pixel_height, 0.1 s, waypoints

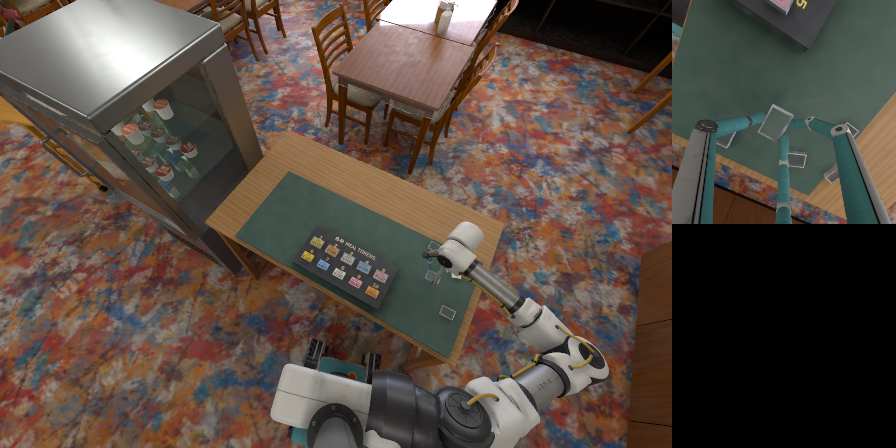R 365 1042 366, 0 100 0, 50 0 87, 32, tips 0 -38 201, 13 7 200, -13 7 200. Base. Camera 1128, 0 88 48, 100 1 0

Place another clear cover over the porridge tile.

R421269088499500501486t500512498i493492497m507490497 B500499500
